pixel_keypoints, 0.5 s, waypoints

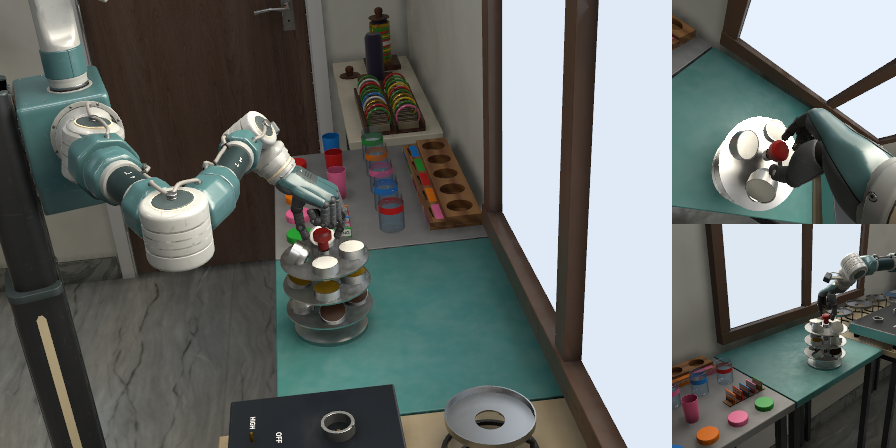R -26 15 1604, 9 89 45, 99 -3 -13, 27, tips 15 18 125, 15 76 125, 6 44 74, -10 41 66, -21 38 59. Base. Camera 1745, -9 -89 -46

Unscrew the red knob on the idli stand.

R478421500476509504494514496t500505499i500493500m500500500l500500500 B500500500
